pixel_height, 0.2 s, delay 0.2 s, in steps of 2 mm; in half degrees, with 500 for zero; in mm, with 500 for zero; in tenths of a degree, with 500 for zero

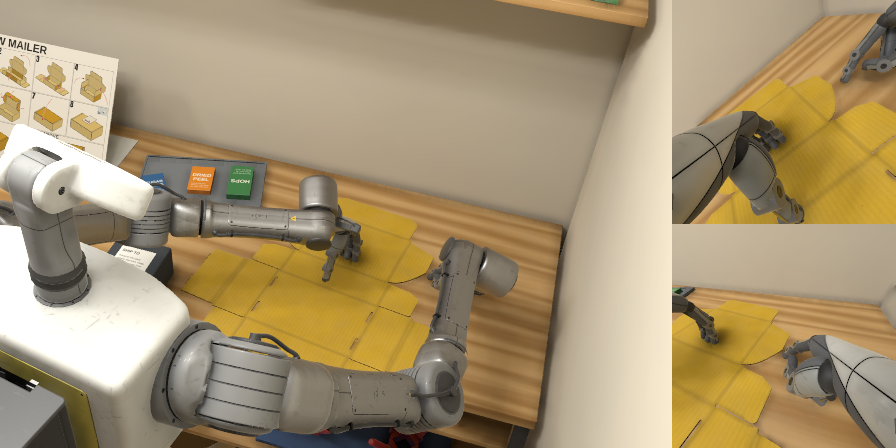R 269 1284 1217, -54 84 1, 33 20 92, 0, tips 27 86 101, 32 119 131, 5 44 69, -11 41 63. L 83 1282 1298, -4 97 -22, -48 -22 -85, 90, tips 10 2 133, 25 -105 135, 6 -102 134, -11 -105 131. Base. Camera 2111, 4 67 74, 100 -6 0

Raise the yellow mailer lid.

R435296412503477474500t500500500i500500500m500500500r500500500 L338272406493501502510t500500500i500501500m502482502r500499500 B500500500
